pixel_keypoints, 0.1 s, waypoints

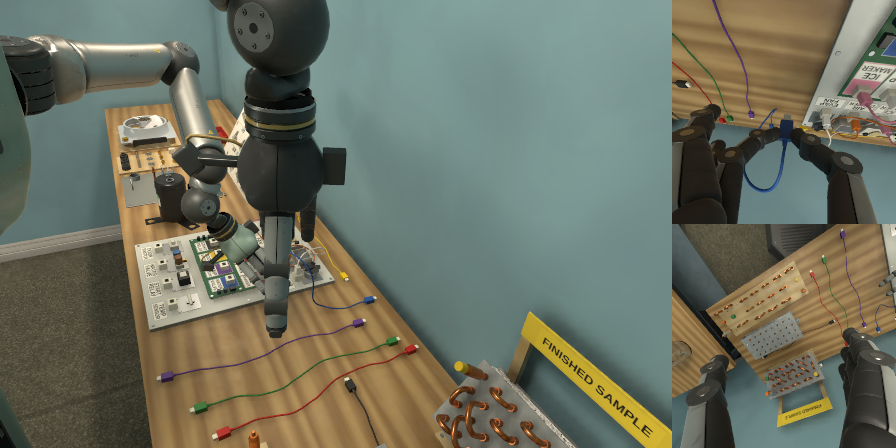R -55 45 463, -5 85 53, -2 -53 85, 126, tips 0 -75 145, 23 74 147, 0 74 147, -23 74 147. L -164 109 1054, 48 63 61, -43 -43 79, 8, tips 0 16 144, 23 -77 145, 0 -10 145, -23 -78 145. Base. Camera 807, 5 -85 -53

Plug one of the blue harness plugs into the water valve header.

R444403501439636501451505501 L391503536423543530426549537t500459471i500499500m500553446r500500500 B500500500
